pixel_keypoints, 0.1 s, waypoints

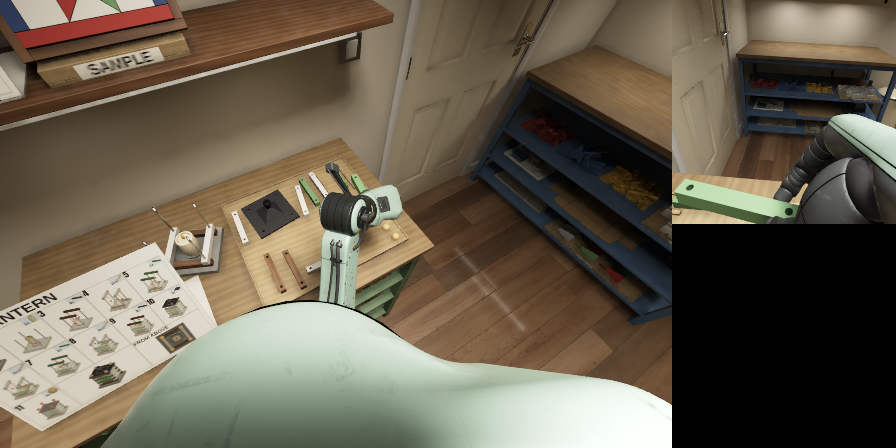R 92 -56 754, -15 5 99, 96 -24 16, 4, tips 20 40 148, 21 71 150, 8 55 76, -14 52 67. Base. Camera 806, 0 -55 -83

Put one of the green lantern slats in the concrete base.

R523462488506473486511470487t502515495i503485495m500500500r500500500 B500500500
